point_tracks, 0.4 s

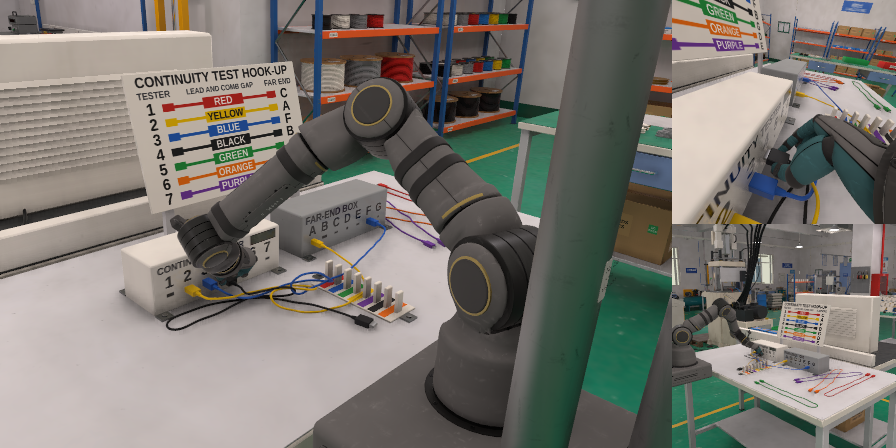R -195 97 1062, -41 57 71, 75 -23 62, 5, tips 9 29 102, 12 55 105, 6 38 53. Base. Camera 525, 3 -93 -37
0: (247.0, 240.6, 0.976)
1: (220.6, 279.0, 1.054)
2: (232.4, 275.0, 1.069)
3: (0.009, 0.029, 0.102)
4: (0.012, 0.055, 0.105)
5: (0.006, 0.038, 0.053)
base: (0.000, 0.000, 0.000)

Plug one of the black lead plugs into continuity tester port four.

0: (241.5, 239.2, 0.984)
1: (216.4, 276.8, 1.063)
2: (225.9, 273.6, 1.075)
3: (0.015, 0.051, 0.093)
4: (0.019, 0.026, 0.092)
